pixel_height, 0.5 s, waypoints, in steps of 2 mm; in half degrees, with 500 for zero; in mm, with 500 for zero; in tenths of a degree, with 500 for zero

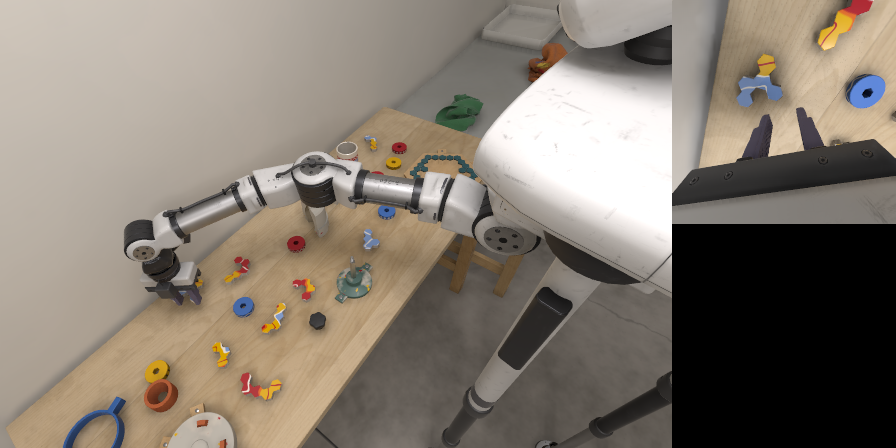R -426 752 443, 1 100 -2, 100 -1 -1, 35. Base. Camera 1662, -7 75 66, 100 9 0

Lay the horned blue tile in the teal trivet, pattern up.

R188291451500500500500
